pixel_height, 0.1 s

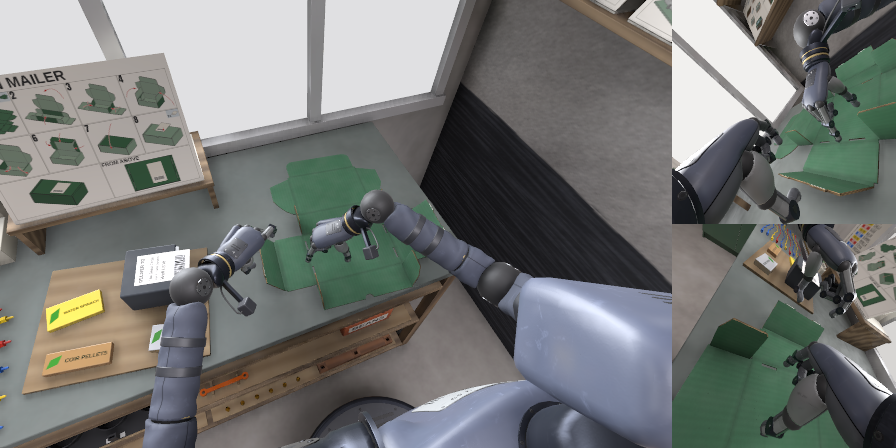R 28 781 459, 1 100 0, -100 1 -3, 61, tips 15 -8 123, 16 92 127, 6 43 74, -10 40 66, -21 39 60. L -121 714 441, 19 86 47, -48 50 -72, 48, tips 14 -1 114, 15 -85 117, 6 -43 74, -10 -40 66, -22 -39 59. Base. Camera 810, 6 81 59, 100 -7 0

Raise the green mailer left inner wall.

R340250031500500500509t500496500i499512497m499500500r500500500l500500500 L257261084510502506493t501493502m500500500r500500499l500500500 B500500500
